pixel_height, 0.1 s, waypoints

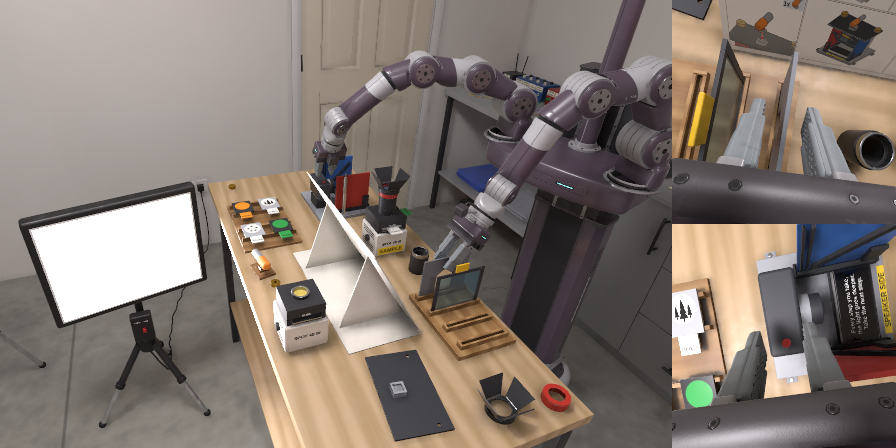R -12 653 1388, -16 90 40, 93 0 37, 36. L 304 686 947, -53 82 -22, -37 1 93, 36. Base. Camera 810, 2 53 85, 100 -4 0

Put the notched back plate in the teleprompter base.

R324170156499500499500 L444260124500499501464 B500500500
